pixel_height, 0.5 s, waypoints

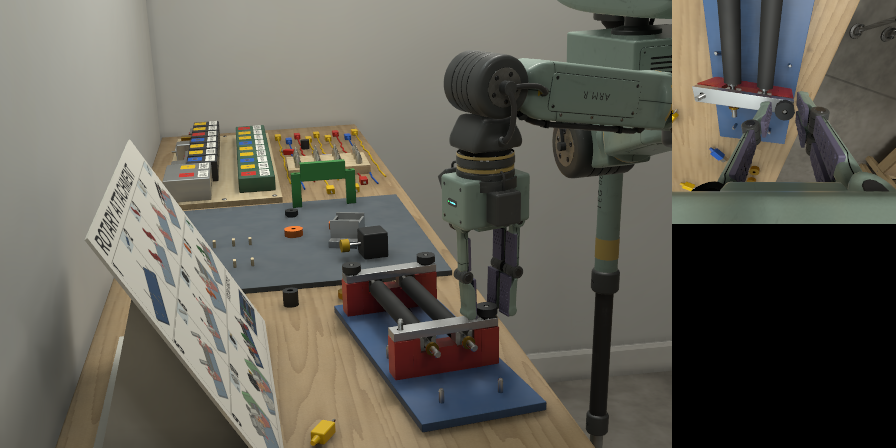R 152 394 993, 0 100 0, 92 0 40, 31. Base. Camera 483, -1 29 96, 100 5 0

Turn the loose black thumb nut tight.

R485297090500370500500
